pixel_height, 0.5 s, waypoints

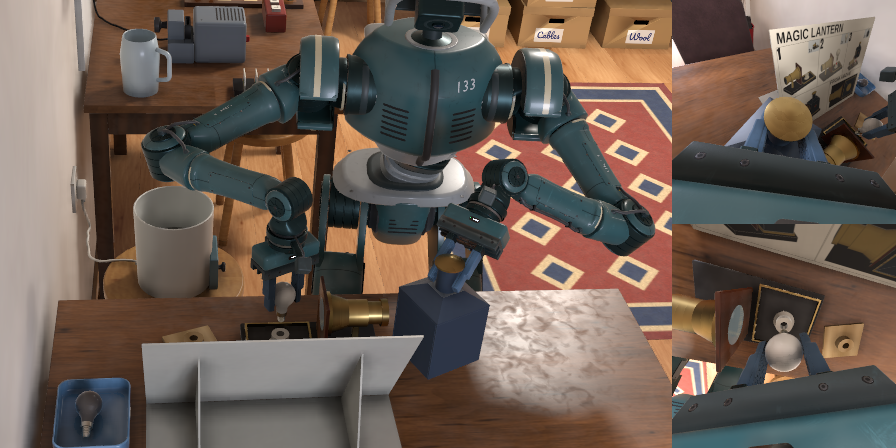R -3 1184 1496, 0 100 0, -83 0 -56, 43. L 265 1068 1429, -47 57 -68, -83 -1 56, 35. Base. Camera 1314, 4 56 83, 100 -8 0

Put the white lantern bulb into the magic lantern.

R281299128500453500496 L445277247500500500465 B500500500
